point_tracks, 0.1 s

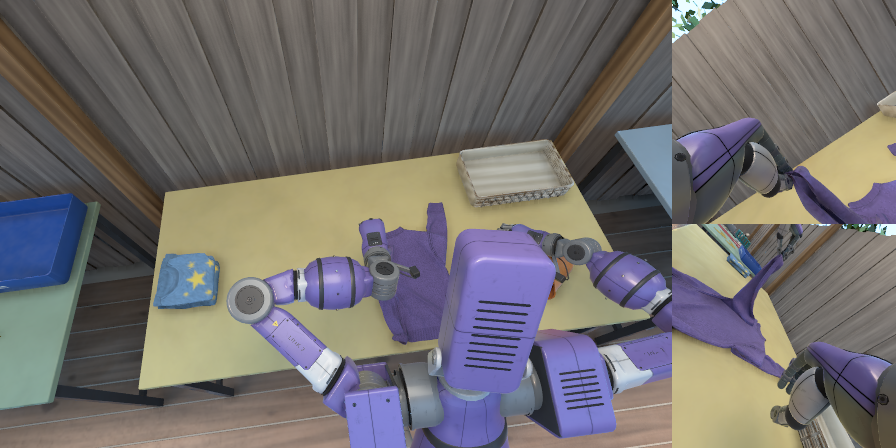R 533 61 1122, -4 15 99, -86 -50 4, 25, tips 15 27 124, 21 67 125, 4 67 125, -13 68 121. L 105 26 1000, 0 3 100, 14 99 -3, 0, tips 11 -36 125, 19 -49 125, 4 -49 127, -12 -47 121. Base. Camera 1943, -6 -49 -87
0: (526.6, 238.0, 1.004)
1: (511.2, 246.0, 1.121)
2: (498.5, 238.7, 1.123)
3: (0.015, 0.027, 0.124)
4: (0.021, 0.067, 0.125)
5: (0.004, 0.067, 0.125)
6: (-0.013, 0.068, 0.121)
10: (377.8, 232.2, 0.880)
11: (373.1, 235.9, 1.000)
12: (372.1, 228.8, 1.001)
13: (0.011, -0.036, 0.125)
14: (0.019, -0.049, 0.125)
15: (0.004, -0.049, 0.127)
16: (-0.012, -0.047, 0.121)
base: (0.000, 0.000, 0.000)

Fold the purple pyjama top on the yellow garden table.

0: (526.9, 237.9, 1.005)
1: (511.5, 245.9, 1.122)
2: (498.8, 238.6, 1.124)
5: (0.005, 0.068, 0.126)
10: (392.9, 231.3, 0.884)
11: (385.9, 235.9, 1.003)
12: (384.8, 228.9, 1.004)
13: (0.017, -0.054, 0.119)
14: (0.020, -0.037, 0.120)
15: (0.005, -0.041, 0.122)
16: (-0.012, -0.046, 0.121)
